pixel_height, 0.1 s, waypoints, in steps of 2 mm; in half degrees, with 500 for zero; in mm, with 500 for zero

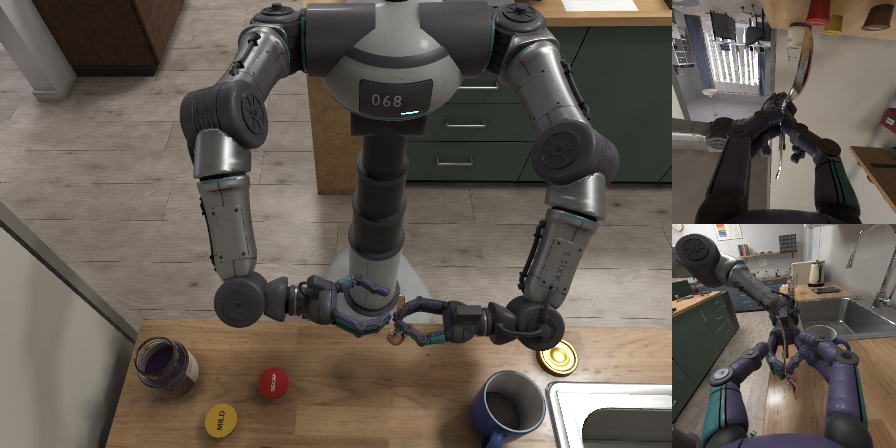R 43 524 237, 100 9 -3, -3 0 -100, 24, tips 0 -18 96, 8 17 97, -8 17 97. L 73 578 238, -100 4 3, -3 -1 -100, 0, tips 0 3 95, 8 -6 97, -8 -6 97. Camera 1629, -2 82 57, 100 3 0

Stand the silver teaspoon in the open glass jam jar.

R392305552500500500499t500501500i500499500m500499500 L400322523502500499500t500488493i500513493m500514493
